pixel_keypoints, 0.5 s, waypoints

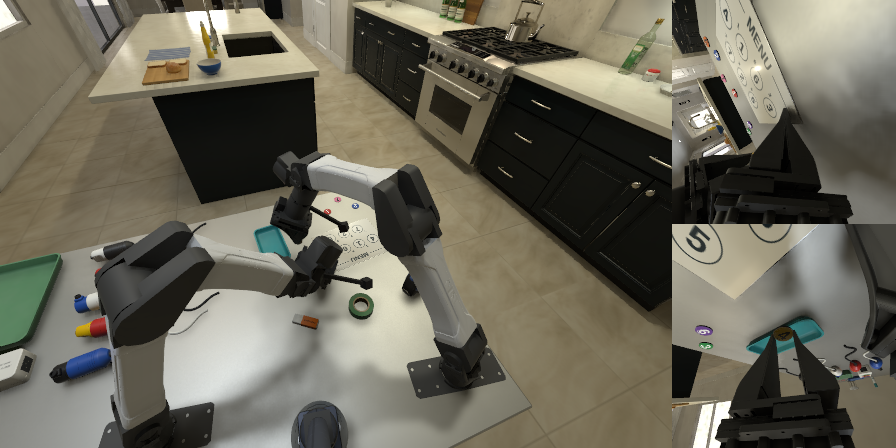R -106 40 783, -44 63 64, -1 71 -71, 23. L -7 117 771, 6 -9 99, -34 93 11, 0. Camera 647, 0 -70 -72

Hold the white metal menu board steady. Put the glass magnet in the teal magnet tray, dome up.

R452484494436518485435532494 L493579500495566500498556500
